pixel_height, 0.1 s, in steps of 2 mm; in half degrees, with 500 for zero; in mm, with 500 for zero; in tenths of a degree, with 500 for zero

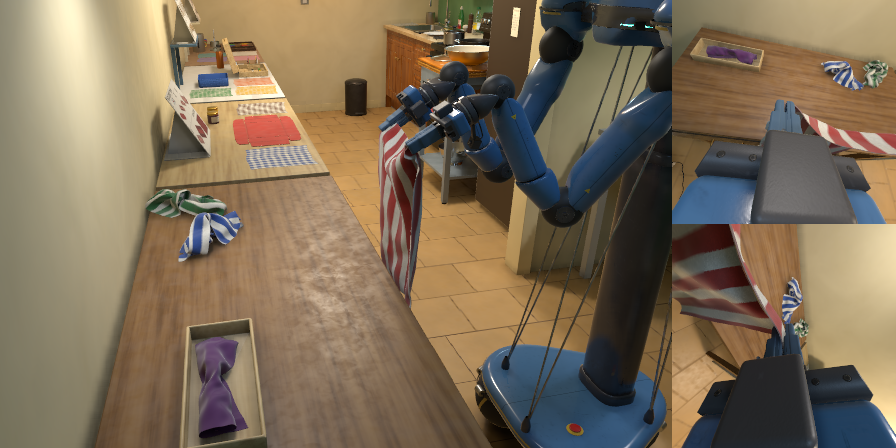R 124 401 1453, -80 58 -16, -56 -82 -12, 6. L 168 379 1227, -85 50 -17, -20 0 98, 2. Base. Camera 1540, -1 42 91, 100 2 0

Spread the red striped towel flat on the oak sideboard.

R385147545504500482494 L412166557503499486498 B500500500
